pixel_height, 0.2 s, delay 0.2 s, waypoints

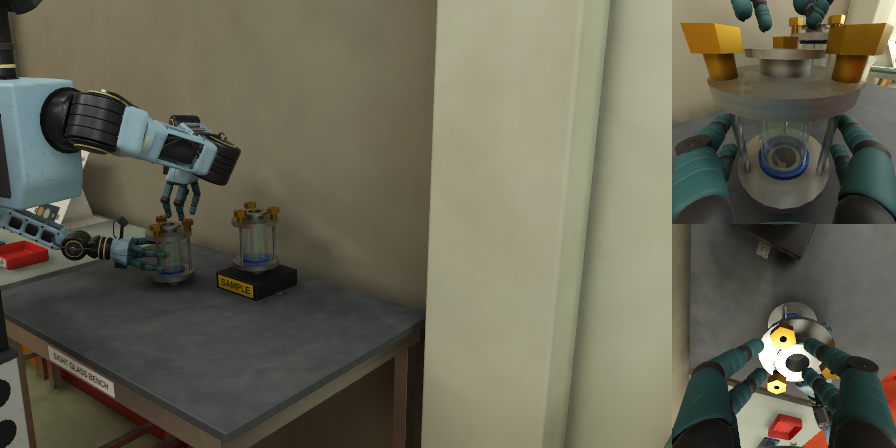R -408 425 1661, -12 99 6, -29 2 -96, 41, tips 18 -29 131, 19 28 131, -19 28 131, -19 -28 131. L -458 542 1650, 98 16 13, 13 0 -99, 108, tips 18 62 131, 19 -62 132, -19 -62 131, -19 62 131. Base. Camera 617, 0 27 96, 100 0 0

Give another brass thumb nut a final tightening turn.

R181197241539503472501t500500500i500500500m500500500r500501500 L146248095500500500501t500500500i500500500m500500501r500500500 B500500500
